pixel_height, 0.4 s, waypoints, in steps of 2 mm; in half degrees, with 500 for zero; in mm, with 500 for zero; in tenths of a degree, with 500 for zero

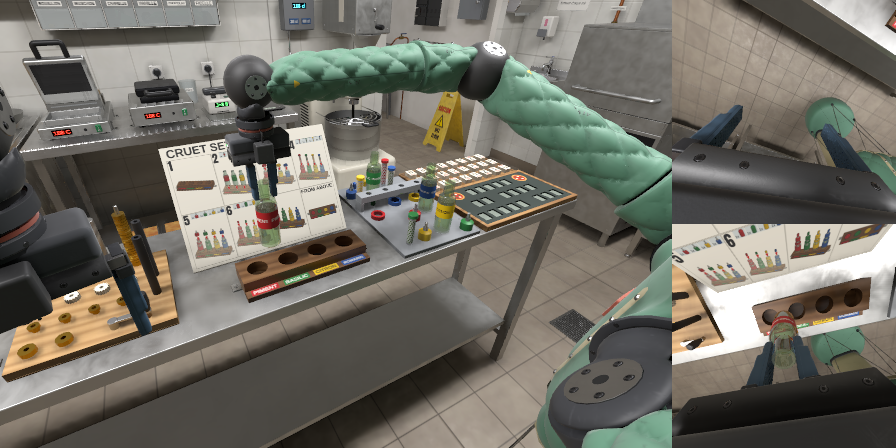R -147 326 627, 0 100 0, 89 0 46, 27. L -236 259 191, 0 100 0, 77 0 64, 110. Base. Camera 1402, 0 54 84, 100 0 0

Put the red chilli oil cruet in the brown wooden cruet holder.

R247211519500500501473 L066353572500500500500 B500500500
